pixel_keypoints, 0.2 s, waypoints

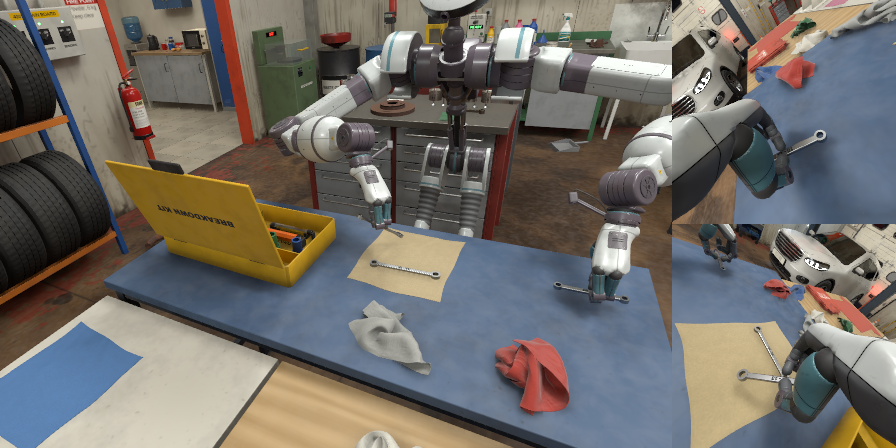R 119 3 1108, 8 85 52, 23 49 -84, 4, tips 25 43 133, 28 70 135, 7 64 115. L 593 164 905, 7 86 50, 42 -49 77, 0, tips 25 -43 133, 27 -71 135, 8 -56 84. Base. Camera 668, -7 -86 -51

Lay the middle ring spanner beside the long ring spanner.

R546444483546500481547504487t501504498i500496498m500500500 L771535494755594498757605492t500496499i500504498m500500500 B500500500
